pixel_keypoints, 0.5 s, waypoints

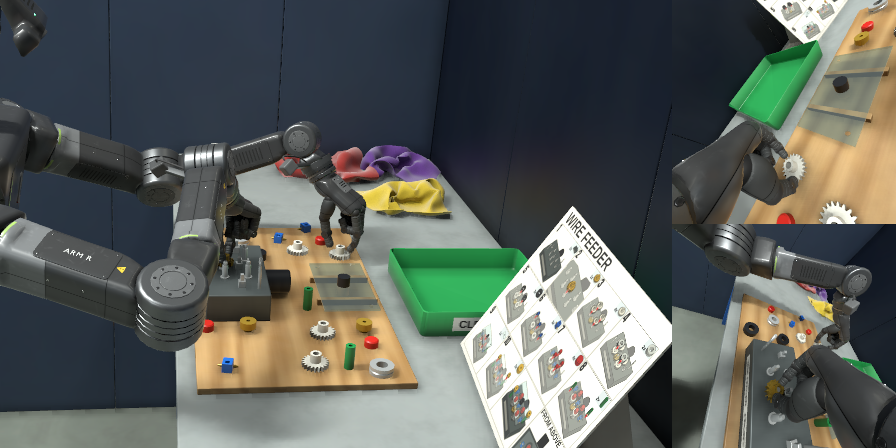R -195 51 1614, -8 92 38, 33 -33 88, 4, tips 16 34 124, 16 61 125, 7 45 62, -10 43 56, -22 42 51. L 9 39 1830, -7 92 38, -92 -21 33, 17, tips 15 -24 124, 15 -69 125, 6 -44 74, -10 -40 66, -22 -39 59. Base. Camera 762, 8 -92 -38

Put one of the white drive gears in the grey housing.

R392453502386551504391546501t501514495i502487496m500499501r500500500l500500500 L508447501494528501513535500t500499500i500500500m499500500r501500500l500501500 B500500500
